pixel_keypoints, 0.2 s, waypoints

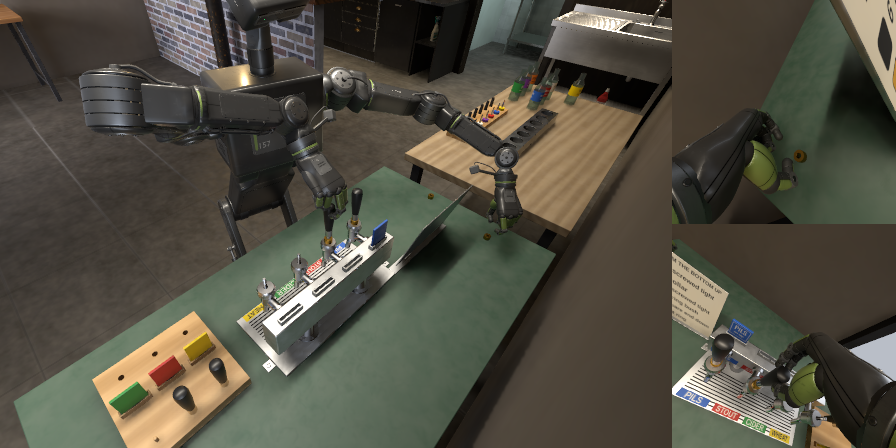R -15 -36 779, -3 72 70, 72 50 -48, 21, tips 15 27 124, 24 63 126, 6 63 125, -10 43 56, -22 42 51. L 509 13 1087, -4 73 68, -7 -68 73, 19, tips 17 -24 107, 17 -70 108, 6 -44 74, -10 -40 66, -21 -39 60. Base. Camera 1590, 3 -73 -69

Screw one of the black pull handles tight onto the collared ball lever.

R493414506488473501497482510t502517495i498490497m500493498r500500500l500500500 L669461500652497503658513497t500500500i501501500m500500500r500500500l500500500 B500500500
